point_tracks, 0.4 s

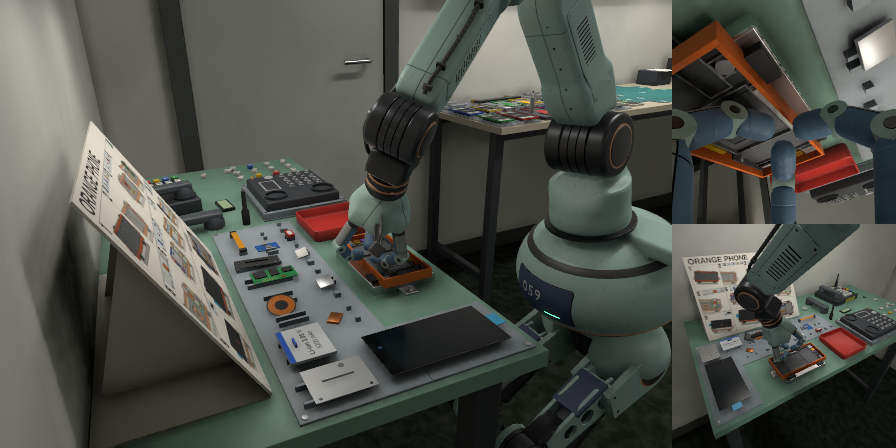R 50 52 812, -13 69 71, -79 -50 35, 14, tips 0 -16 132, 14 8 132, -13 7 132. Base. Camera 394, -4 -92 -38
0: (380.2, 201.5, 0.727)
1: (374.5, 260.3, 0.806)
2: (357.4, 249.2, 0.818)
3: (0.000, -0.016, 0.132)
4: (0.014, 0.008, 0.132)
5: (-0.013, 0.007, 0.132)
base: (0.000, 0.000, 0.000)

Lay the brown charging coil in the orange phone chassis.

0: (344.3, 200.6, 0.691)
1: (354.6, 269.4, 0.760)
2: (316.8, 252.7, 0.779)
3: (0.000, -0.031, 0.132)
4: (0.027, 0.016, 0.132)
5: (-0.027, 0.015, 0.132)
